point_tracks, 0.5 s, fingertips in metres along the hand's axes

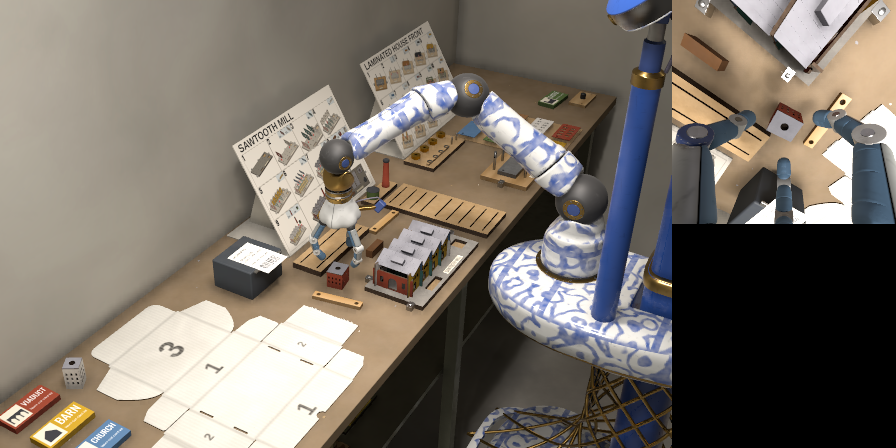R 14 64 1988, 5 82 57, -40 54 -74, 73, tips 0 -44 147, 39 23 146, -39 22 146. Base. Camera 1180, -1 -85 -53
0: (338.7, 207.3, 1.920)
1: (349.0, 240.0, 2.023)
2: (332.8, 263.0, 1.953)
3 thumb: (0.000, -0.044, 0.147)
4 index: (0.039, 0.023, 0.146)
5 middle: (-0.039, 0.022, 0.146)
base: (0.000, 0.000, 0.000)

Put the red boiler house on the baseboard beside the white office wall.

0: (336.2, 210.5, 1.930)
1: (344.7, 244.7, 2.030)
2: (328.7, 266.5, 1.958)
3 thumb: (0.000, -0.044, 0.146)
4 index: (0.039, 0.022, 0.146)
